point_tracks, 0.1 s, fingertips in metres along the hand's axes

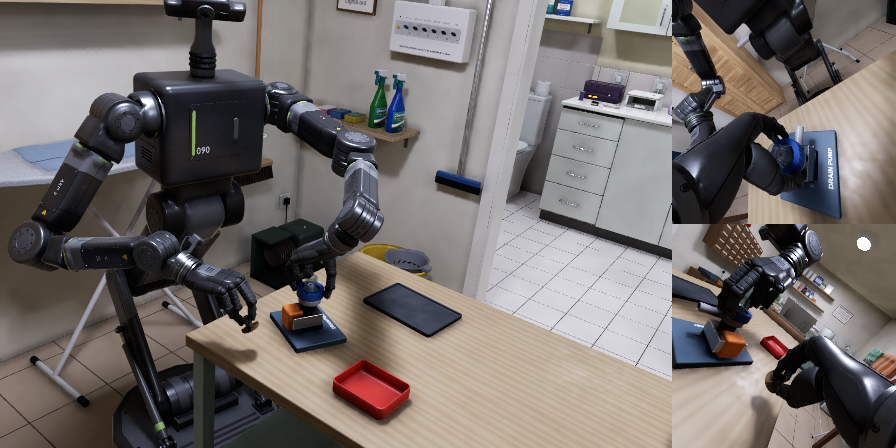R -183 189 1220, 43 88 19, 84 -31 -43, 5, tips 15 36 124, 24 56 125, 6 57 126, -10 43 56, -22 42 51. L -53 137 1303, -9 92 39, 86 27 -44, 56, tips 20 -11 125, 23 -82 126, 4 -81 126, -10 -43 56, -22 -42 51. Base. Camera 1541, 9 -92 -39
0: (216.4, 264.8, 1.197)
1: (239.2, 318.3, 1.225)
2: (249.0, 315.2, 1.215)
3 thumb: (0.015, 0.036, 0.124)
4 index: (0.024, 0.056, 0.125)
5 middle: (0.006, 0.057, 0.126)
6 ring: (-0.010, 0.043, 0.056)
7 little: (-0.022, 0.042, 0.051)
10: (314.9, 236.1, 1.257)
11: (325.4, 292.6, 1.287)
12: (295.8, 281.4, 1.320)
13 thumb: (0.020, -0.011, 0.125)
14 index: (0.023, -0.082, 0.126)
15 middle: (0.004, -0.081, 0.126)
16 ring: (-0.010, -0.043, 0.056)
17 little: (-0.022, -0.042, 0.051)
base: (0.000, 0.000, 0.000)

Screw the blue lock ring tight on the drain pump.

0: (216.2, 264.9, 1.197)
1: (240.0, 318.1, 1.224)
2: (247.7, 315.6, 1.216)
3 thumb: (0.015, 0.045, 0.121)
4 index: (0.022, 0.051, 0.123)
5 middle: (0.006, 0.052, 0.123)
10: (314.7, 232.7, 1.254)
11: (328.9, 289.6, 1.284)
12: (291.9, 278.0, 1.316)
13 thumb: (0.017, -0.004, 0.125)
14 index: (0.023, -0.089, 0.126)
15 middle: (0.006, -0.090, 0.126)
16 ring: (-0.010, -0.041, 0.060)
17 little: (-0.022, -0.041, 0.054)
